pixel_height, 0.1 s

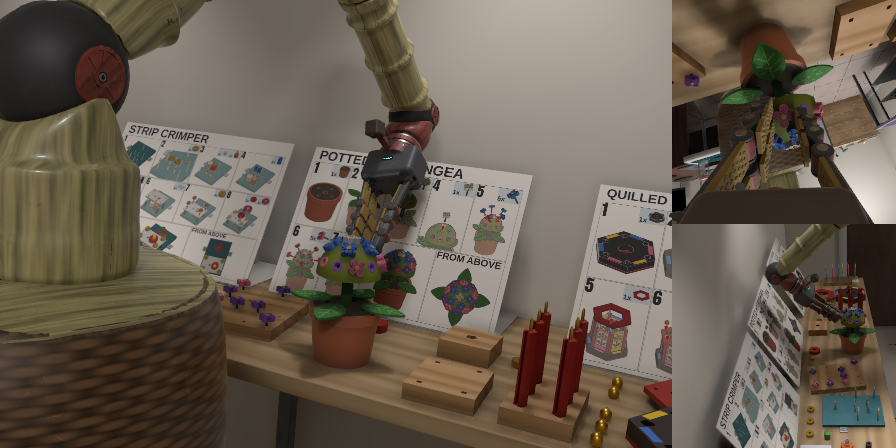R 69 247 1135, -25 66 -71, 83 -23 -51, 23. Base. Camera 412, 2 19 98, 100 -8 0

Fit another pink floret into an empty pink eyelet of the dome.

R365243163500500500498 B500500500
